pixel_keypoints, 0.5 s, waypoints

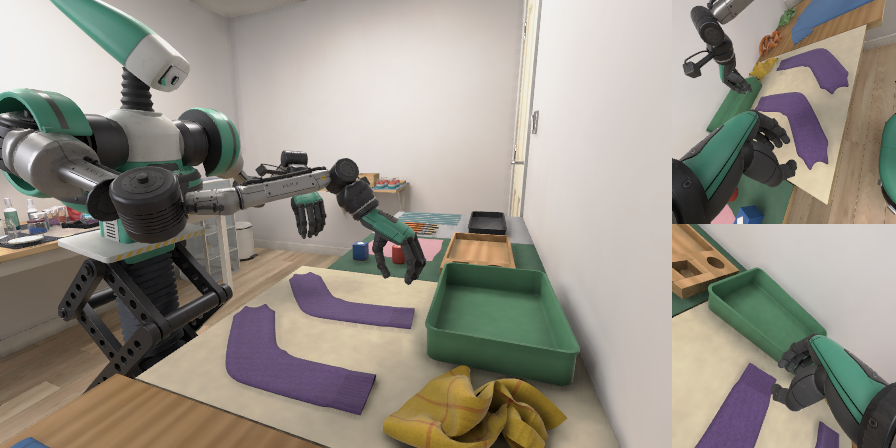R 122 98 678, 4 97 23, 95 3 -32, 28, tips 16 26 123, 21 69 125, 4 71 125, -12 72 122, -28 75 109. L -90 21 934, 4 98 20, -38 -18 91, 28, tips 16 -27 123, 21 -69 125, 4 -70 125, -12 -73 122, -27 -75 109. Base. Camera 352, -4 -97 -22

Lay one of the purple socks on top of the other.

R559520516546603517573607514t499495501i500503500m500501500r500500500l500500500 L459489483460550488463559477t499505501i500497501m500498500r500500500l499500500 B500500500
